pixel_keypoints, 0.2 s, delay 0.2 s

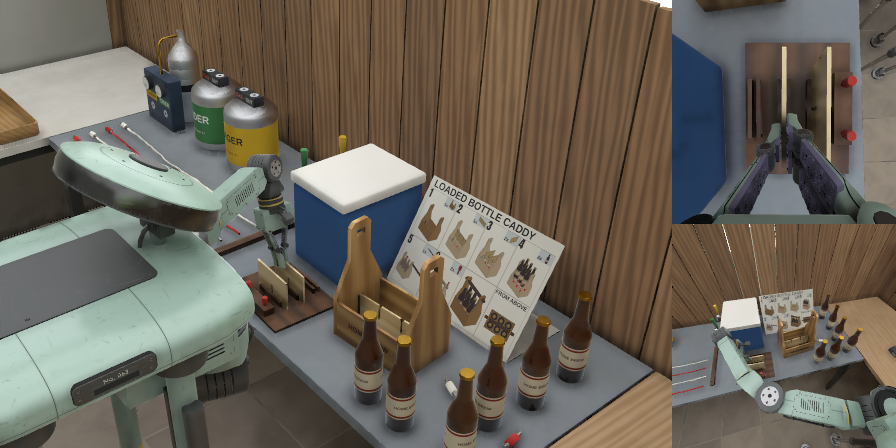R -138 92 2087, 16 94 32, -82 30 -49, 4. Base. Camera 1261, 0 -85 -53

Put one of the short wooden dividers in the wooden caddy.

R437473492448538491443541493 B500500500
